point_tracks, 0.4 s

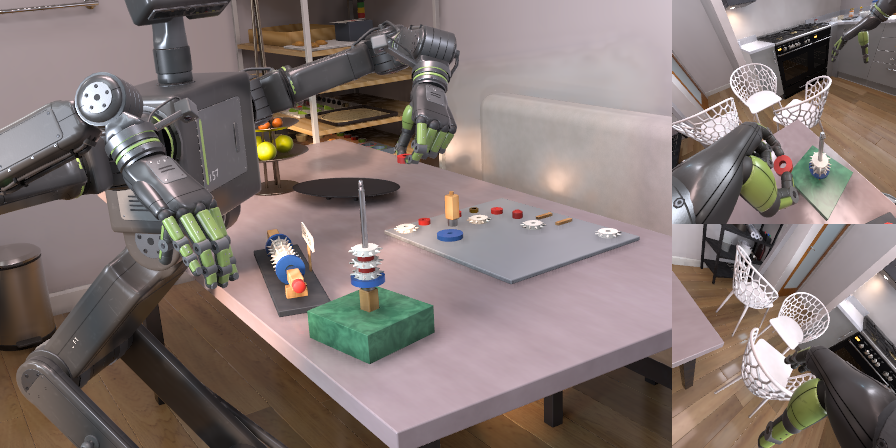R -171 49 1012, 8 95 31, 76 14 -64, 96, tips 15 -12 123, 21 106 124, 4 106 125, -13 107 122, -28 104 102. L 113 -99 1365, -34 92 19, -23 -28 93, 12, tips 18 -27 107, 18 -64 108, 6 -44 66, -10 -42 59, -22 -41 53. Base. Camera 604, -8 -95 -30
0: (181.5, 167.8, 0.975)
1: (164.9, 255.1, 1.049)
2: (226.6, 271.7, 0.975)
3: (0.015, -0.012, 0.123)
4: (0.021, 0.106, 0.124)
5: (0.004, 0.106, 0.125)
6: (-0.013, 0.107, 0.122)
7: (-0.028, 0.104, 0.102)
10: (430.1, 93.8, 1.342)
11: (400.6, 160.9, 1.380)
12: (406.6, 165.0, 1.351)
13: (0.018, -0.027, 0.107)
14: (0.018, -0.064, 0.108)
15: (0.006, -0.044, 0.066)
16: (-0.010, -0.042, 0.059)
17: (-0.022, -0.041, 0.053)
base: (0.000, 0.000, 0.000)

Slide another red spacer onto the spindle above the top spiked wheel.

0: (181.6, 168.1, 0.975)
1: (165.1, 255.4, 1.049)
2: (226.8, 271.9, 0.975)
10: (401.4, 101.5, 1.290)
11: (371.9, 169.9, 1.334)
12: (374.4, 174.5, 1.306)
13: (0.017, -0.028, 0.106)
14: (0.018, -0.061, 0.106)
15: (0.006, -0.044, 0.067)
16: (-0.010, -0.041, 0.059)
17: (-0.022, -0.040, 0.054)
